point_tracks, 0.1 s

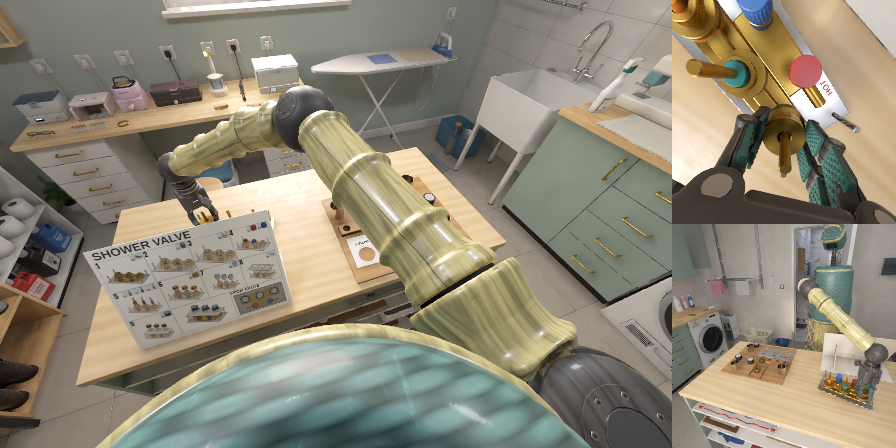R -461 -13 906, 0 64 77, -75 51 -43, 46. Base. Head -16 50. Camera 1614, 0 -64 -77
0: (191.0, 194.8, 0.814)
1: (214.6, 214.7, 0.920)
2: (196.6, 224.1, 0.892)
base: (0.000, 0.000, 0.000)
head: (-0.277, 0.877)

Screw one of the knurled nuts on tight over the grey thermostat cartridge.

0: (190.6, 194.7, 0.812)
1: (214.2, 217.5, 0.909)
2: (197.1, 220.8, 0.900)
